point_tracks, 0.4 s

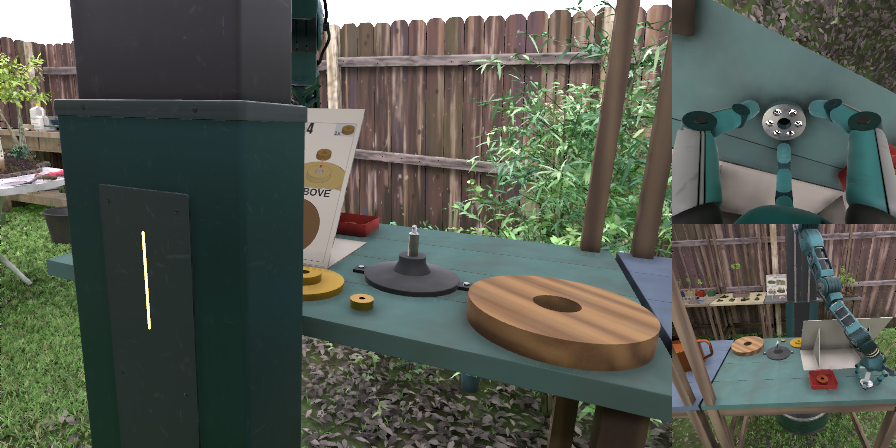R -140 -31 1128, -3 98 22, 86 13 -50, 68, tips 0 -42 152, 37 21 152, -36 21 152. Base. Camera 239, 3 -98 -22
0: (279.1, 162.4, 1.102)
1: (265.4, 208.5, 1.149)
2: (293.3, 212.8, 1.106)
3: (0.000, -0.042, 0.152)
4: (0.037, 0.021, 0.152)
5: (-0.036, 0.021, 0.152)
base: (0.000, 0.000, 0.000)

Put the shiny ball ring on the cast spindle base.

0: (279.5, 163.5, 1.103)
1: (266.6, 209.7, 1.149)
2: (292.9, 213.7, 1.109)
3: (0.000, -0.037, 0.152)
4: (0.033, 0.019, 0.152)
5: (-0.032, 0.018, 0.152)
